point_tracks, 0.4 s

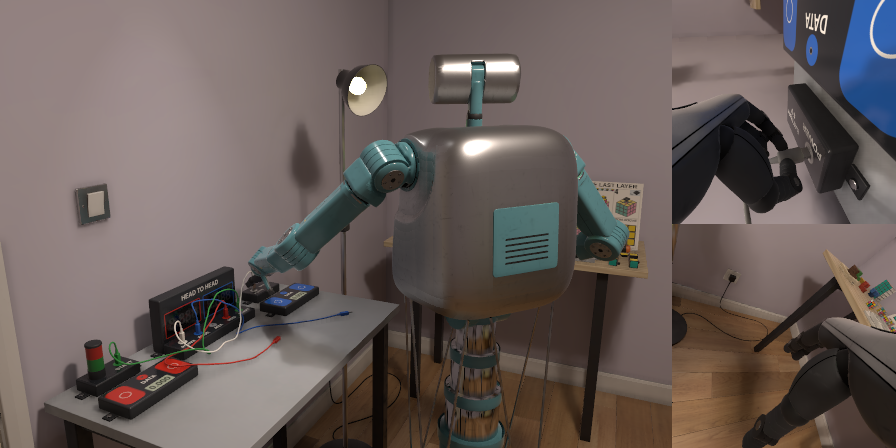R 547 236 1848, 1 97 23, -39 -21 90, 96, tips 15 -12 123, 21 106 124, 4 106 125. L -278 197 1783, -62 55 56, -48 30 -82, 5, tips 16 -33 107, 18 -60 109, 7 -45 63. Base. Camera 657, -1 -97 -23
0: (496.0, 258.3, 1.820)
1: (505.4, 297.3, 1.796)
2: (483.4, 286.3, 1.900)
3: (0.015, -0.012, 0.123)
4: (0.021, 0.106, 0.124)
5: (0.004, 0.106, 0.125)
10: (271.5, 264.2, 1.716)
11: (249.1, 283.8, 1.773)
12: (253.6, 280.9, 1.793)
13: (0.016, -0.033, 0.107)
14: (0.018, -0.060, 0.109)
15: (0.007, -0.045, 0.063)
base: (0.000, 0.000, 0.000)

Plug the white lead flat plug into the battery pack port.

0: (495.9, 258.3, 1.820)
1: (505.2, 297.3, 1.796)
2: (483.3, 286.3, 1.900)
10: (272.4, 265.5, 1.719)
11: (249.8, 285.1, 1.774)
12: (253.2, 282.6, 1.791)
13: (0.020, -0.057, 0.090)
14: (0.024, -0.035, 0.089)
